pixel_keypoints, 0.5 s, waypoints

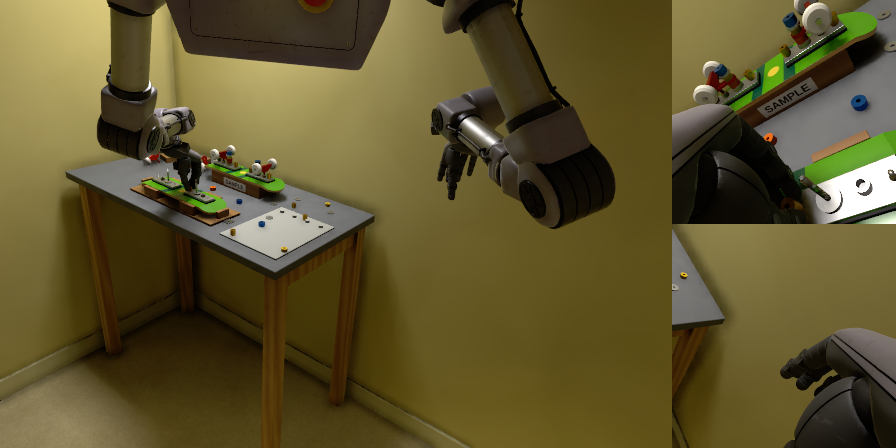R 256 -88 1041, -9 90 43, 9 -42 90, 96, tips 15 -12 123, 26 105 124, 5 106 125, -16 106 122, -40 102 103. L -427 -113 1336, -10 90 42, -36 36 -86, 6, tips 16 -35 124, 21 -56 125, 5 -56 125, -11 -40 65, -27 -38 58. Base. Camera 1348, 8 -90 -43

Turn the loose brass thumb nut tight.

R621364500614455500607429500 L352380500350440507357440494t501481493i499510496m500510496r500499494l500500496 B500500500
